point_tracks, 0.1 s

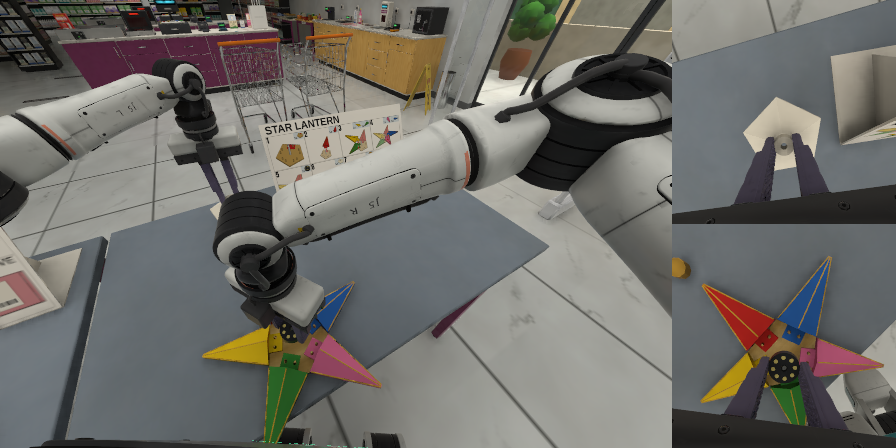R -81 186 405, 0 70 72, 88 34 -33, 42. L -272 -69 576, 0 70 72, 93 -26 26, 24. Base. Camera 496, 0 -70 -72
0: (277.7, 295.2, 0.319)
1: (276.5, 317.8, 0.415)
2: (304.5, 334.7, 0.394)
10: (210.6, 153.0, 0.490)
11: (238.0, 194.1, 0.582)
12: (219.9, 198.1, 0.570)
base: (0.000, 0.000, 0.000)

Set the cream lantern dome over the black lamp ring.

0: (278.8, 298.0, 0.325)
1: (280.4, 321.5, 0.419)
2: (301.7, 334.4, 0.403)
10: (210.5, 153.0, 0.490)
11: (235.8, 194.5, 0.580)
12: (222.2, 197.5, 0.571)
